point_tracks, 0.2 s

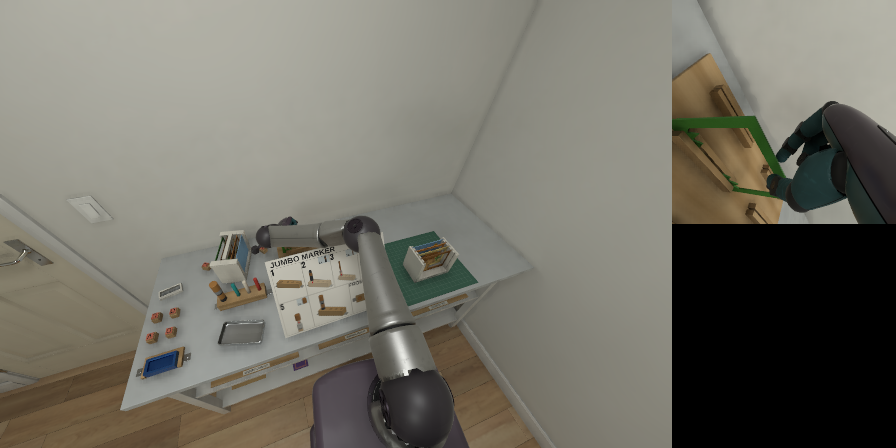R -180 48 999, 52 36 77, -37 -72 59, 6, tips 15 32 124, 16 61 125, 7 44 74, -10 40 66, -22 39 59. Base. Camera 856, 0 -71 -71
0: (274.9, 224.1, 0.907)
1: (295.3, 235.9, 0.992)
2: (293.8, 231.6, 1.007)
3: (0.015, 0.032, 0.124)
4: (0.016, 0.061, 0.125)
5: (0.007, 0.044, 0.074)
6: (-0.010, 0.040, 0.066)
7: (-0.022, 0.039, 0.059)
base: (0.000, 0.000, 0.000)

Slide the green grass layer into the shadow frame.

0: (274.9, 224.1, 0.907)
1: (295.2, 235.4, 0.993)
2: (294.0, 232.1, 1.005)
3: (0.015, 0.037, 0.124)
4: (0.016, 0.058, 0.125)
5: (0.007, 0.044, 0.073)
7: (-0.021, 0.039, 0.059)
